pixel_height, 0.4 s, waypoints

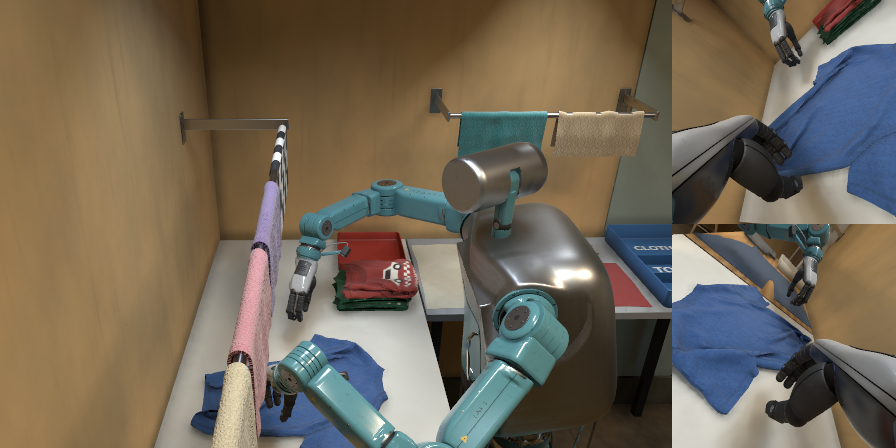R -85 891 1281, -6 100 0, -37 -3 -93, 30, tips 15 24 124, 21 69 125, 4 69 125. L -113 888 936, -10 99 0, 48 5 -88, 30, tips 15 -25 124, 21 -69 125, 4 -70 126. Base. Camera 986, 0 45 89, 100 0 0

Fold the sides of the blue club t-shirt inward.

R306310095500496497501t500500500i500501500m500500500 L290412098500503495501t500500500i500500500m500500500 B500500500
